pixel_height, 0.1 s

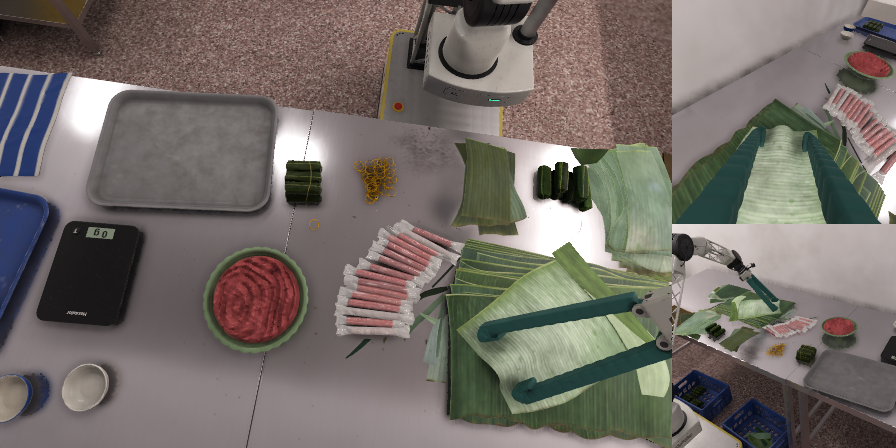R 364 750 -46, -51 82 -26, -46 0 89, 97. Camera 789, 2 95 31, 100 -2 0

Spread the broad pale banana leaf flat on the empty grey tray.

R505360036500500500492
